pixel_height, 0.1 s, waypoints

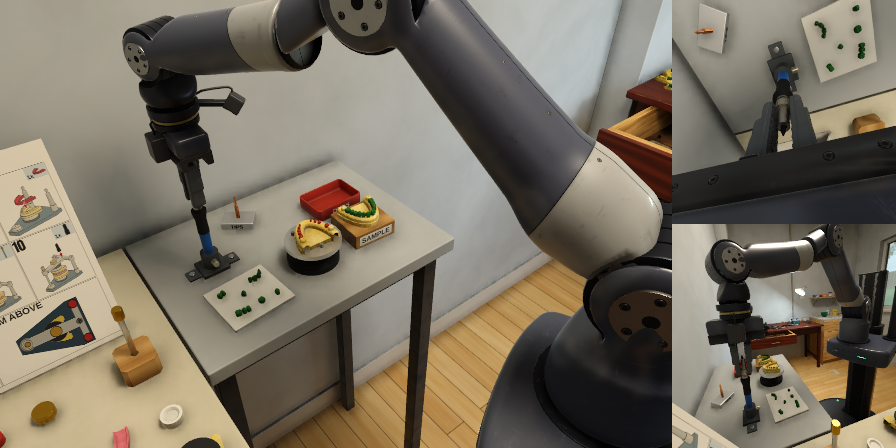R -237 450 679, 0 100 0, 56 0 -83, 15. Base. Camera 599, -3 60 80, 100 5 0

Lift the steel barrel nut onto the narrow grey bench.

R194194149500496500492 B499500500
